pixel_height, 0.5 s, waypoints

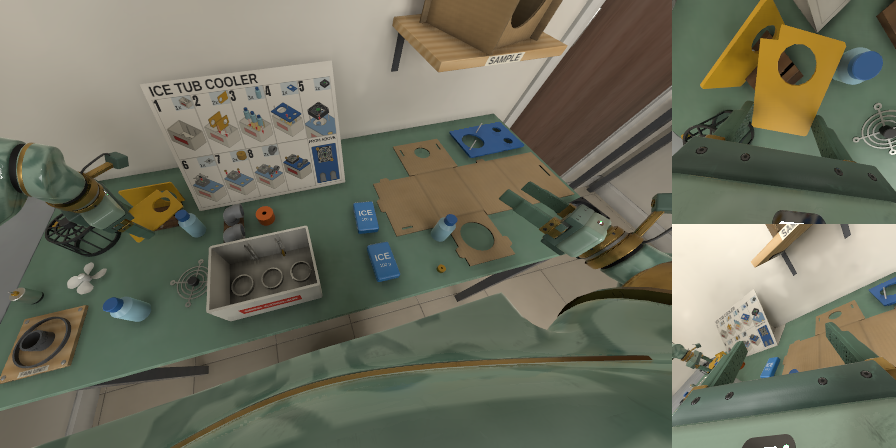R 341 322 262, -54 7 84, 79 37 48, 110. L -462 438 273, -9 98 19, 75 19 -64, 81. Base. Camera 517, 0 85 52, 100 0 0

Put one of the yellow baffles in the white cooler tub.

R520192195 L153204132516477468492 B500500500
